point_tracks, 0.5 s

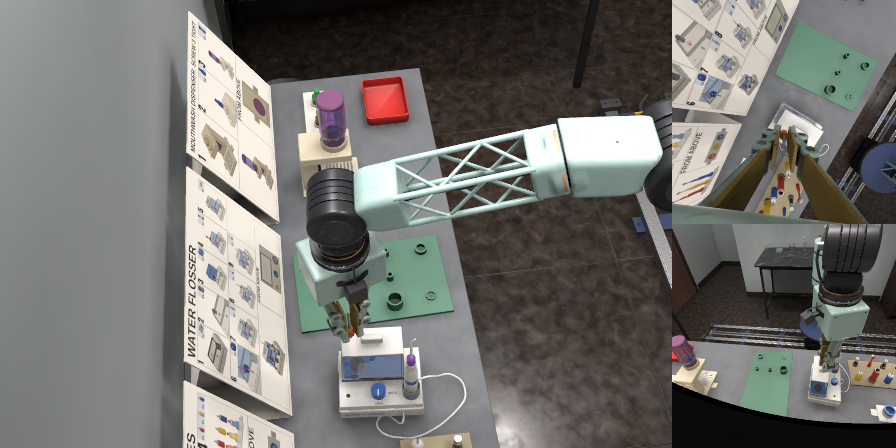R 23 176 1516, 7 59 81, 91 -37 19, 14. Camera 1546, -6 -59 -81
0: (344.1, 288.2, 1.419)
1: (339.4, 328.8, 1.513)
2: (357.4, 321.2, 1.519)

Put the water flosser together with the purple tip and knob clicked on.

0: (338.7, 331.5, 1.438)
1: (337.3, 366.9, 1.534)
2: (348.7, 364.6, 1.535)
